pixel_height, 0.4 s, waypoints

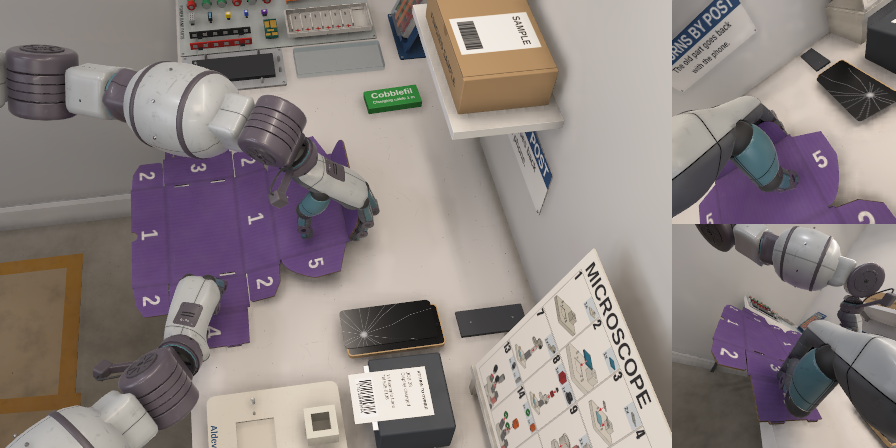R -206 1115 647, 11 88 45, 22 -47 86, 0, tips 30 54 100, 26 61 154, 8 55 93. L -5 1081 785, -13 99 -1, -98 -13 -15, 62, tips 21 -17 153, 30 -99 155, 6 -99 155. Base. Camera 1132, 0 81 59, 100 0 0

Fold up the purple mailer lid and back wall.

R209311007499500500500t500500500i501494498m500500500 L321230050499500501499t500500500i500501500m500500500 B500500500
